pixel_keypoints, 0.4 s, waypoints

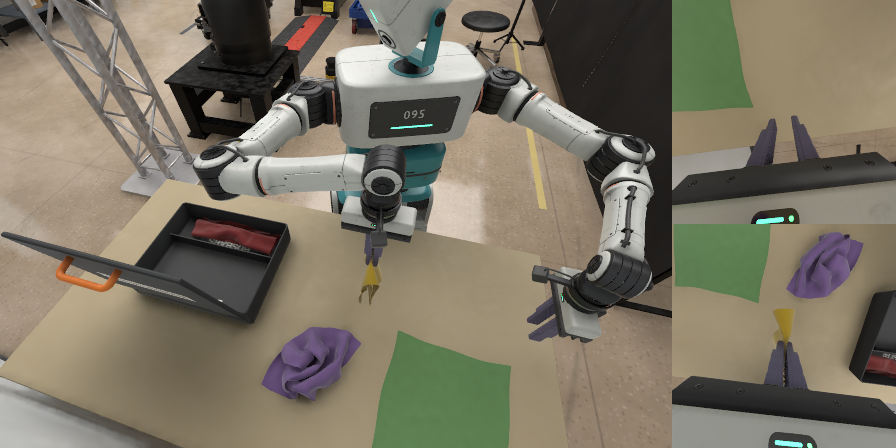R 81 77 661, 2 61 79, -96 -20 18, 3. L 457 238 686, 2 61 79, 28 -76 59, 28. Base. Camera 780, -2 -61 -79

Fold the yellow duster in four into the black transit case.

R504499494507550496500547494 L728623500 B500500500
